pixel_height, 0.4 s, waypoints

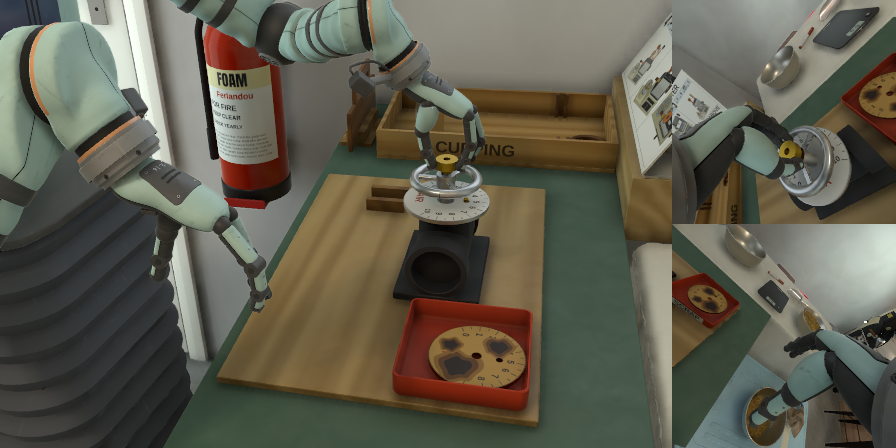R -125 363 526, 0 100 0, 93 0 -38, 81, tips 13 -10 103, 18 89 104, 3 90 105. L 119 423 859, 0 100 1, -99 0 16, 22, tips 13 -21 105, 18 -56 105, 4 -57 105. Base. Camera 599, -2 51 86, 100 5 0

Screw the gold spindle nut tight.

R207281236500500500500 L445159176499599501483t501488497i500509498m500504499 B500500500
